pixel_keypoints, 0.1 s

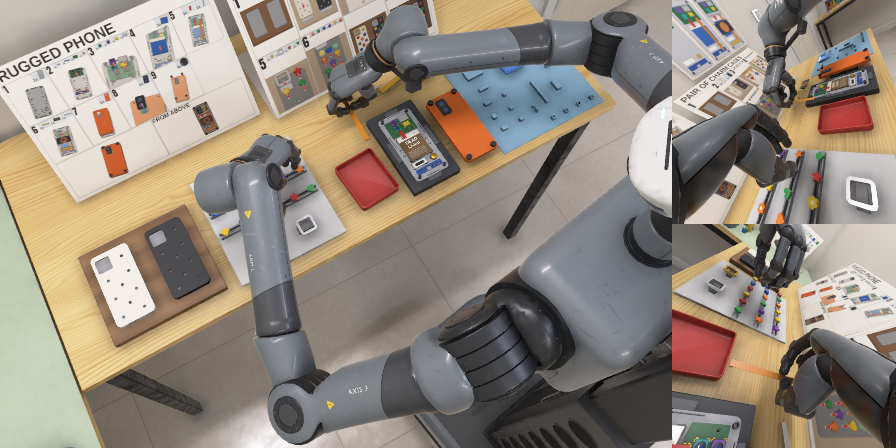R 26 -233 1270, -1 39 92, -98 18 -8, 0, tips 17 36 107, 24 53 108, 6 44 68, -13 41 60. L -94 -97 1170, 15 24 96, -37 91 -17, 21, tips 17 -28 123, 25 -66 125, 6 -65 125, -14 -66 121. Base. Camera 1147, -3 -38 -93

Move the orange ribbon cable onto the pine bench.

R498273508502326508493328508t501502499i500497498m500500498r500501498 L434388500444438500454405501t500500500i500500500m500500500r500500500 B500500500
